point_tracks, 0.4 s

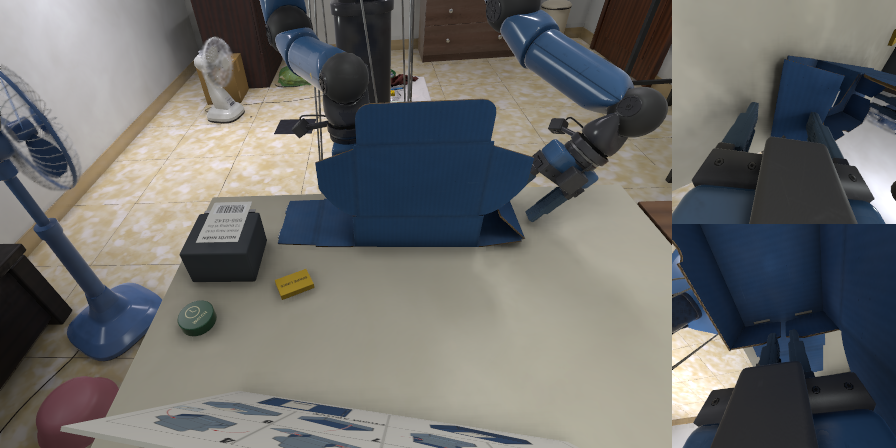R 31 -60 752, 8 75 65, -11 66 -74, 17. L 347 -39 734, -54 60 59, -84 -45 -31, 70. Base. Camera 1323, -8 -75 -65
0: (347.4, 136.5, 0.673)
1: (351.9, 186.4, 0.765)
2: (350.3, 197.8, 0.738)
10: (575.3, 158.2, 0.663)
11: (501.3, 191.4, 0.720)
12: (534.4, 213.4, 0.748)
base: (0.000, 0.000, 0.000)

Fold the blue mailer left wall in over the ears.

0: (347.5, 142.3, 0.679)
1: (351.8, 190.7, 0.772)
2: (350.2, 202.8, 0.743)
10: (560.6, 157.8, 0.663)
11: (484.1, 182.9, 0.709)
12: (511.8, 210.1, 0.745)
base: (0.000, 0.000, 0.001)
